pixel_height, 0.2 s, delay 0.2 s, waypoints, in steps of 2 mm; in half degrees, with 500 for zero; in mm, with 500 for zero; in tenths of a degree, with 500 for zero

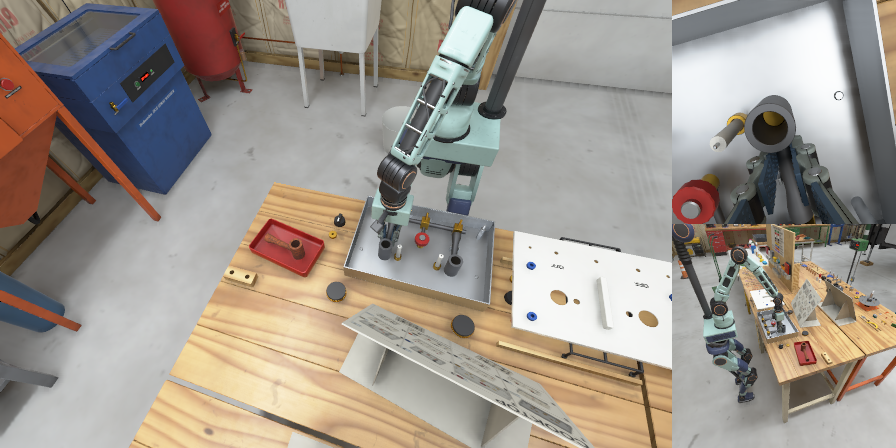R 100 822 503, 0 100 0, -95 0 30, 16. Base. Camera 1717, -5 82 56, 100 6 0

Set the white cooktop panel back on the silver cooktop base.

R387237450500500499514 B500500500
